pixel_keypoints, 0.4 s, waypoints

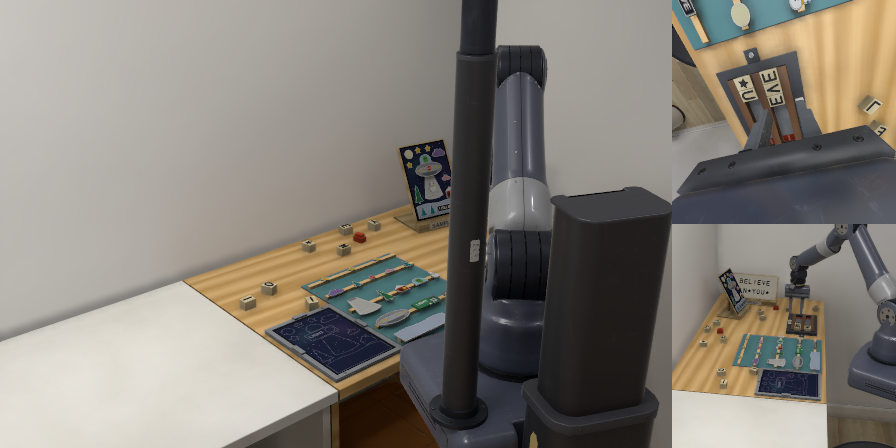R 355 31 1842, -1 93 37, -67 -28 69, 37. Base. Camera 844, -1 -92 -39

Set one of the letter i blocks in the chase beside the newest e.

R657445500662524500642513500 B521431607
